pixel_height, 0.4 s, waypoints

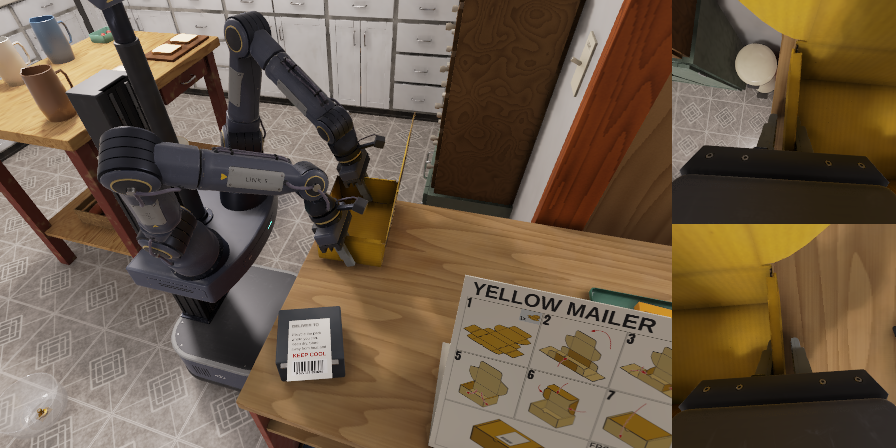R -1 687 592, 36 93 -12, -24 -3 -97, 20. L 55 687 815, 37 93 -7, -24 2 -97, 19. Base. Camera 710, -4 70 71, 100 5 0

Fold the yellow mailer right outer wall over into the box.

R350260009500501501499 L368196011501499500499 B500500500
